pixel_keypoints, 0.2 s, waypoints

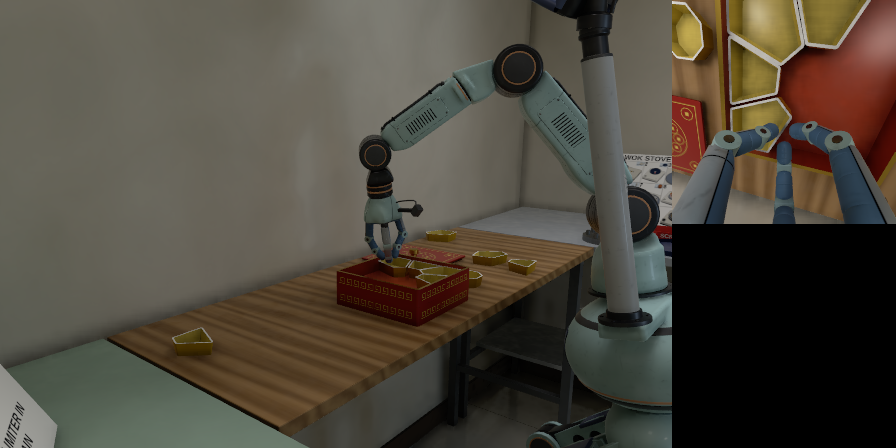R 126 74 1369, 15 94 30, -87 27 -40, 15, tips 0 -16 147, 14 8 146, -13 8 146. Base. Camera 447, 0 -98 -20

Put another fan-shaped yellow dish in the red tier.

R546459498559526499545533496t500497500i502501500m497501500
